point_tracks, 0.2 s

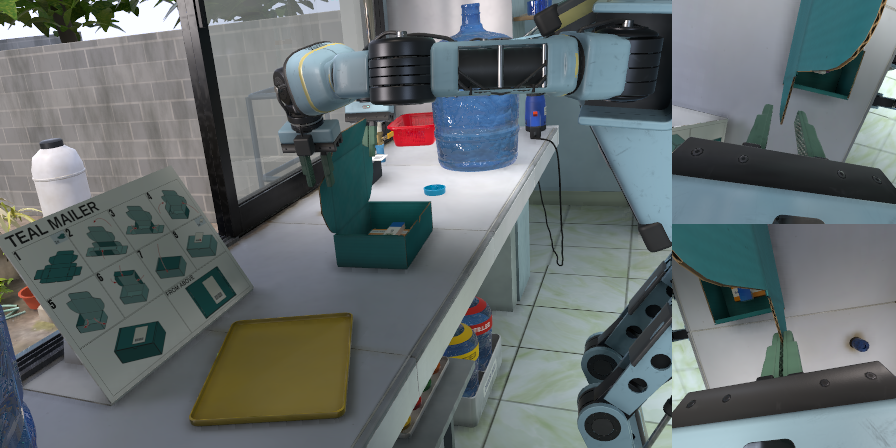R 82 -176 1577, 1 100 7, -93 -2 36, 2. L -31 -89 1295, 19 83 52, 93 2 -37, 30. Base. Camera 524, -11 -94 -31
0: (368.4, 101.2, 1.568)
1: (373.0, 150.8, 1.573)
2: (364.5, 151.1, 1.581)
10: (306.9, 124.3, 1.232)
11: (331.2, 178.8, 1.286)
12: (308.1, 178.9, 1.304)
base: (0.000, 0.000, 0.000)

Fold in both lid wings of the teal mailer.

0: (368.5, 101.2, 1.569)
1: (372.7, 150.8, 1.574)
2: (364.9, 151.0, 1.581)
10: (307.8, 136.1, 1.240)
11: (332.5, 189.7, 1.293)
12: (309.5, 189.9, 1.311)
